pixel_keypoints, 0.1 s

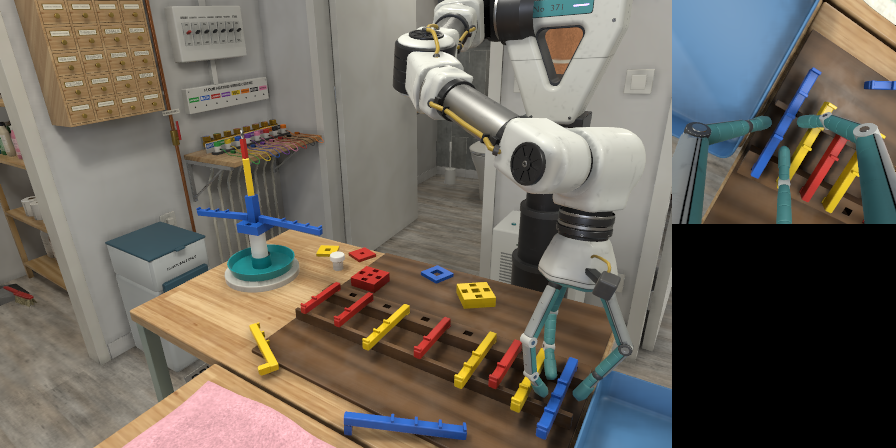R 291 209 603, -2 97 26, -79 -17 59, 38, tips 0 -25 200, 22 13 200, -23 13 199. Base. Camera 1339, -7 -92 -38

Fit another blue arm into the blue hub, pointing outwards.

R732619504738754508700733499t500506500i495497500m503498500 B500500500
